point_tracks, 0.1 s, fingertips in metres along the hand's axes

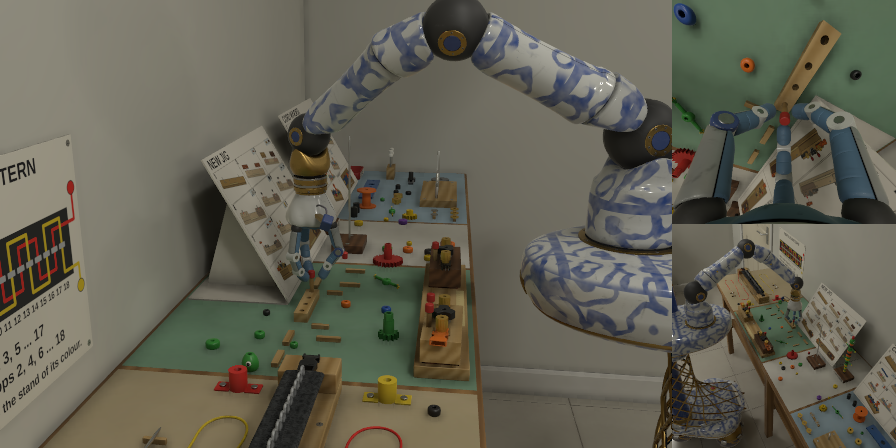R -44 86 1328, 1 96 27, -98 -4 18, 22, tips 0 -19 147, 16 10 147, -16 9 146. Base. Camera 503, -1 -96 -27
0: (309.6, 206.5, 1.295)
1: (322.0, 270.6, 1.324)
2: (299.6, 269.4, 1.331)
3 thumb: (0.000, -0.019, 0.147)
4 index: (0.016, 0.010, 0.147)
5 middle: (-0.016, 0.009, 0.146)
base: (0.000, 0.000, 0.000)

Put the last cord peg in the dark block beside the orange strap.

0: (309.6, 206.4, 1.295)
1: (320.5, 270.5, 1.324)
2: (301.0, 269.4, 1.331)
3 thumb: (0.000, -0.014, 0.147)
4 index: (0.012, 0.007, 0.147)
5 middle: (-0.012, 0.007, 0.146)
